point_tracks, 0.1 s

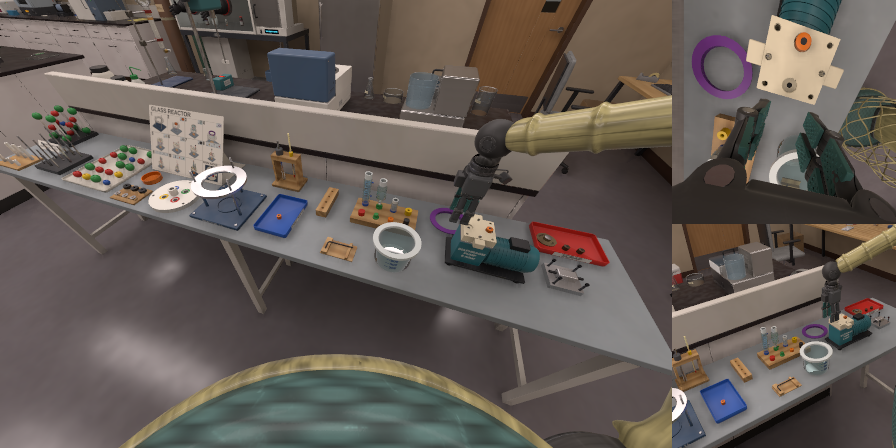R 372 -36 727, 1 70 72, -34 68 -65, 46. Base. Head 0 46. Camera 692, 0 -70 -72
0: (475.5, 177.9, 0.641)
1: (459.1, 204.2, 0.749)
2: (459.1, 218.4, 0.706)
base: (0.000, 0.000, 0.000)
head: (0.001, 0.800)

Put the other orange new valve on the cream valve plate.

0: (453.8, 175.0, 0.651)
1: (440.4, 201.3, 0.759)
2: (439.2, 215.1, 0.716)
